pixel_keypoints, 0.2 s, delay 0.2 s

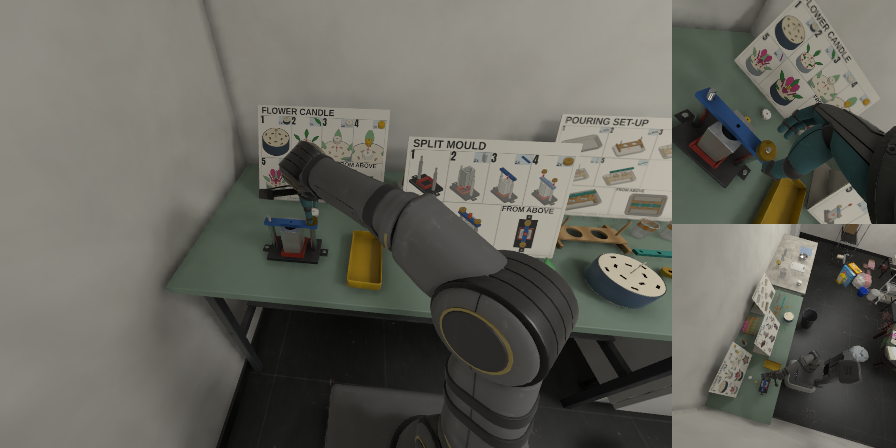R -59 -29 610, 0 72 69, 3 -69 72, 45, tips 13 11 104, 20 68 105, 5 68 105. Base. Camera 553, 0 -72 -69

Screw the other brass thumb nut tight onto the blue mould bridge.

R497422470496499487494466490t500495500i500504500m500505500 B500500500
